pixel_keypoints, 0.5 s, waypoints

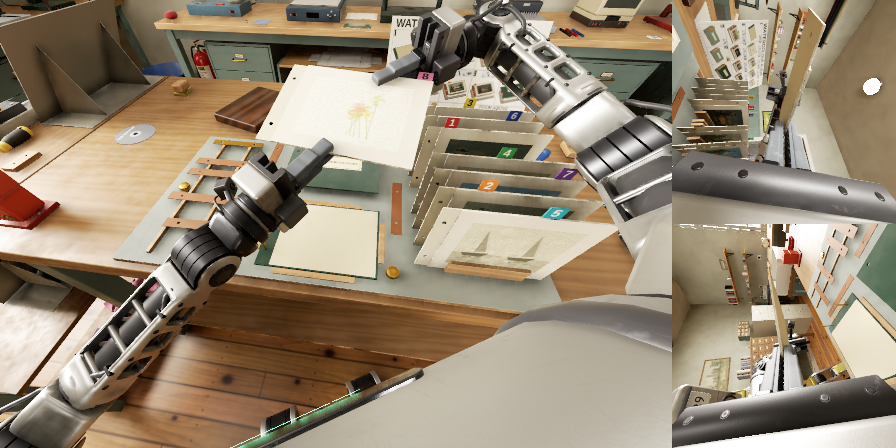R 72 -228 382, -88 46 -9, 10 37 93, 3. L -17 -104 343, 68 -70 22, -9 -38 -92, 5. Base. Head -20 52. Camera 433, 0 -62 -79

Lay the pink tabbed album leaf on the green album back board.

R606242501545265469542306528 L425477500486384506488398494 B500500500
